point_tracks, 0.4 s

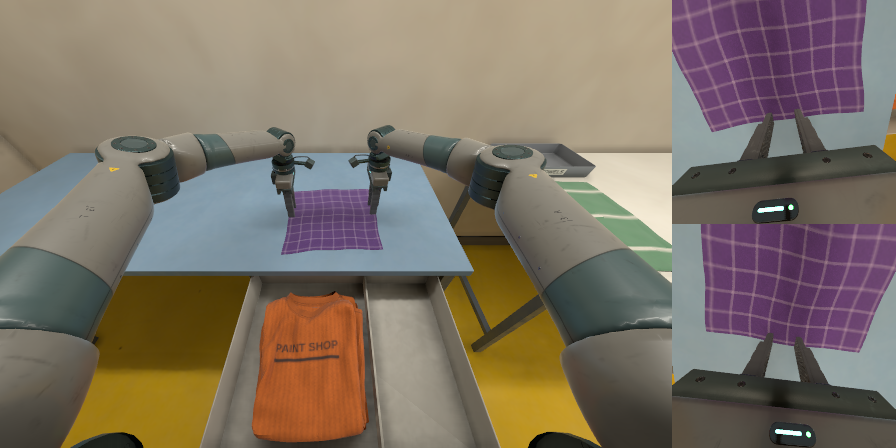R 136 -65 843, 0 71 71, -4 -71 71, 40. L -163 -54 832, 0 71 71, 5 71 -71, 40. Base. Head 0 45. Camera 1421, 0 -70 -71
0: (375.3, 178.7, 0.758)
1: (372.4, 211.1, 0.821)
2: (369.9, 200.6, 0.864)
10: (286.0, 181.3, 0.747)
11: (290.3, 213.9, 0.811)
12: (291.7, 203.3, 0.853)
base: (0.000, 0.000, 0.000)
head: (-0.001, 0.784)

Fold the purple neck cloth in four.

0: (375.0, 179.5, 0.761)
1: (372.2, 211.6, 0.826)
2: (369.7, 201.1, 0.868)
10: (286.3, 182.3, 0.750)
11: (290.5, 214.6, 0.814)
12: (291.9, 203.9, 0.856)
